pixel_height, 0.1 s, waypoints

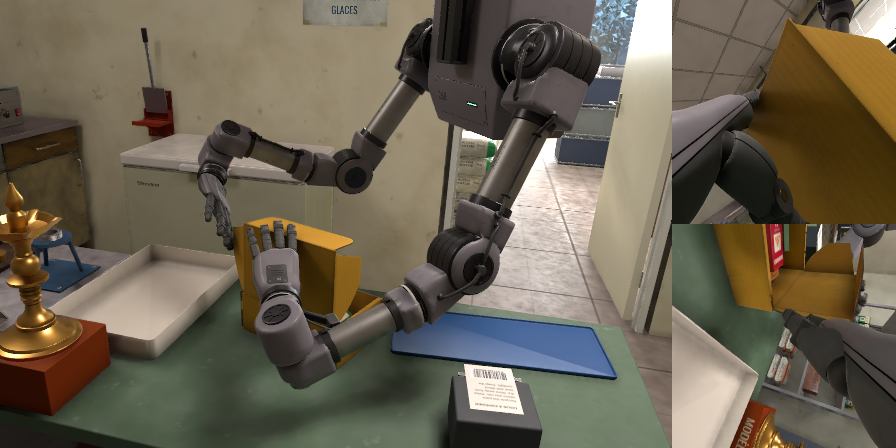R -294 440 1085, -56 57 -60, 76 8 -64, 29, tips 55 104 74, 30 142 98, 5 153 102, -20 144 97, -43 118 91. L -83 450 924, -13 53 83, 8 85 -53, 96, tips 16 38 107, 29 -134 103, 5 -136 104, -19 -133 102, -45 -125 81. Base. Camera 607, 1 35 94, 100 -3 0

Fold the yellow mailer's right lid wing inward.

R208233166500498500501i500500500m500499501r500500500l499505494 L285279147500498500500t500501499i498513509m500512505r500501501l500500500 B500500500
